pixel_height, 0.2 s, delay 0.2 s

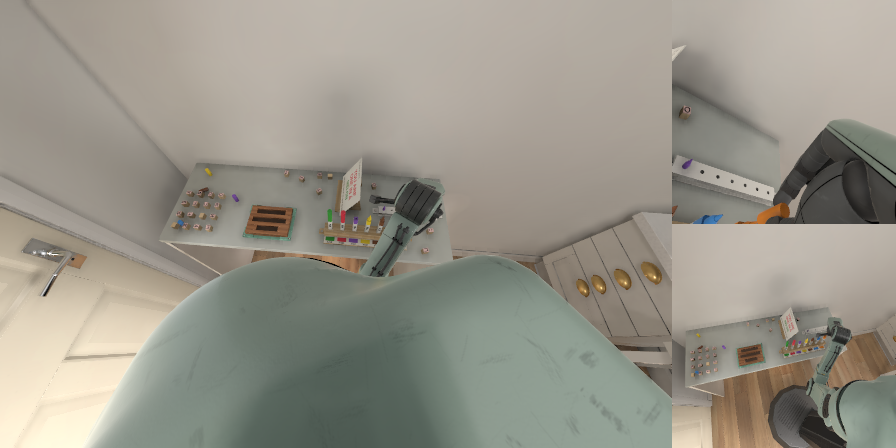R 242 583 353, 18 98 -2, 48 -8 87, 2, tips 20 40 148, 22 68 150, 8 55 76, -13 52 68. Base. Head -33 62. Camera 775, 0 88 47, 100 0 0

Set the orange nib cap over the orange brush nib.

R414211187500499500498t501511497i502490496m500500500r500500500 B500500500
